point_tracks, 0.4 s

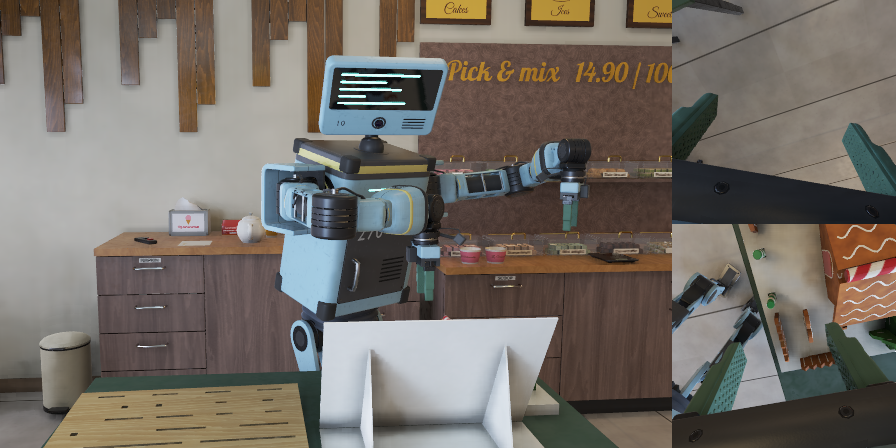R 220 167 1555, 1 99 12, 10 12 -99, 70. L 668 1 1795, -1 99 12, 48 -10 87, 110. Base. Camera 1367, 0 -99 -12
0: (424.4, 242.7, 1.541)
1: (419.7, 286.8, 1.600)
2: (428.4, 295.0, 1.511)
10: (571.4, 181.1, 1.780)
11: (572.5, 221.0, 1.852)
12: (565.6, 225.6, 1.738)
base: (0.000, 0.000, 0.000)

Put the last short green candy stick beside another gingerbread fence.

done
